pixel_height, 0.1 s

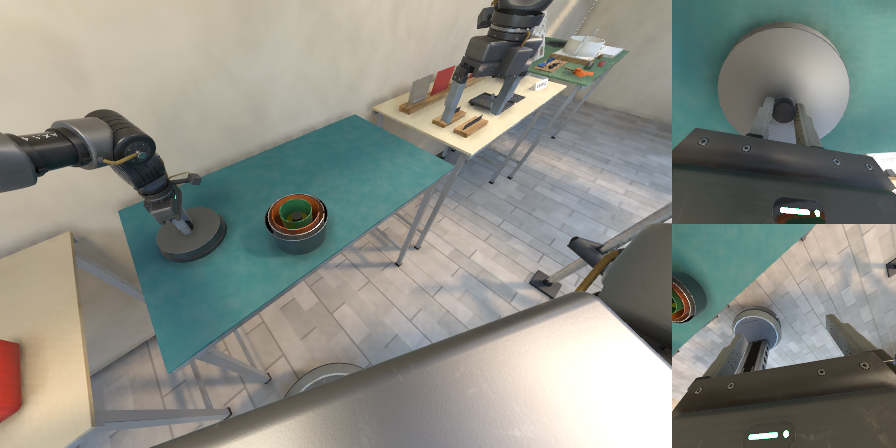R 283 211 472, 0 100 0, 96 0 29, 110. L -435 508 410, 0 100 0, 38 0 -93, 29. Base. Camera 559, 0 77 63, 100 0 0

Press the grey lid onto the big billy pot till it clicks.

L185223057500498500471 B500500500
